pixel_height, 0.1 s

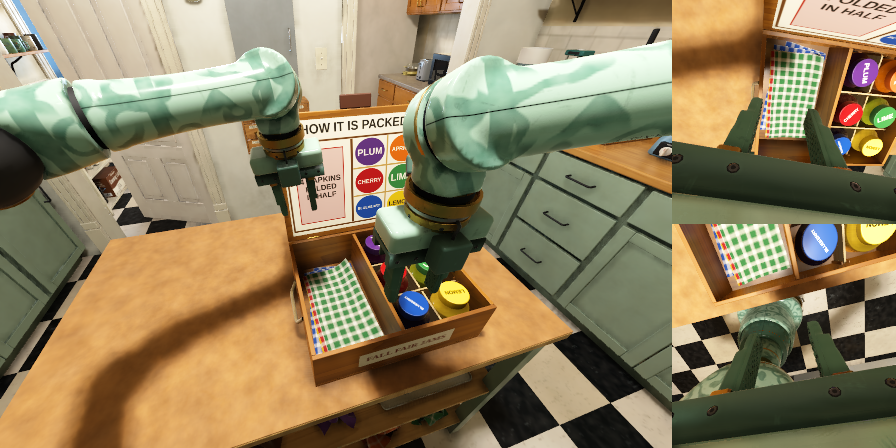R 100 271 213, -1 100 1, 97 0 25, 49. L -71 273 406, 8 99 13, 98 -10 18, 45. Base. Head 0 38. Camera 550, 0 62 79, 100 0 0

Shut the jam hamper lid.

R428288278500502500504 L287203281512510492497 B500500500 E501500
